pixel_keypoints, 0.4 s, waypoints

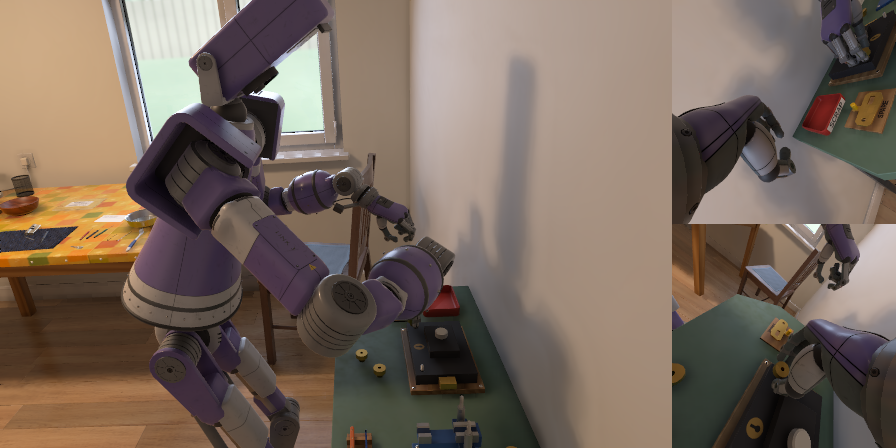R 175 209 1097, 5 93 37, -2 -37 93, 30, tips 15 25 124, 24 69 125, 6 69 125, -10 40 65. L 180 49 1320, 39 83 39, -76 5 65, 9, tips 17 -30 106, 18 -64 107, 6 -44 74, -10 -40 66. Base. Camera 686, -6 -92 -38

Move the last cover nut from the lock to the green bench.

R575565501567644507583628497t500499501i500500500m500501501r500500500 L549470500559526502571525498t500500500i500500500m500500500r500500500 B500500500
